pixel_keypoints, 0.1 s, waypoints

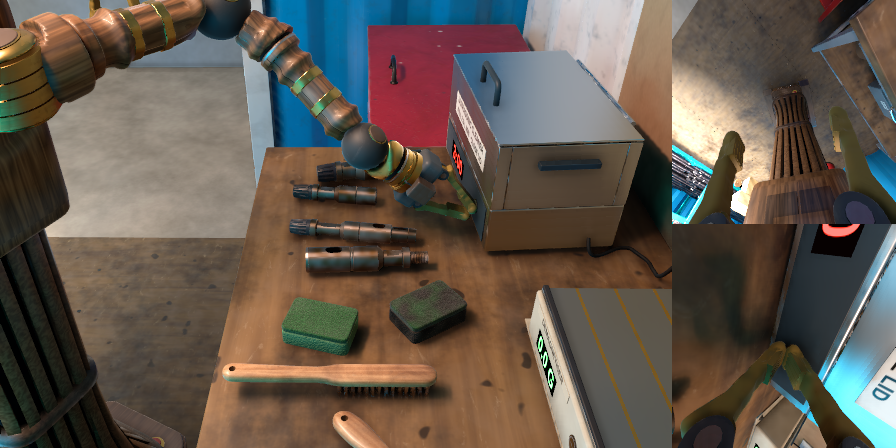R 215 -26 1077, 82 45 36, 58 -67 -47, 0. L -396 -361 1193, 1 81 59, 89 26 -38, 100. Camera 1568, -2 -81 -59

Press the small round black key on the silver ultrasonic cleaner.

R573423502625480501633468501 L271121500
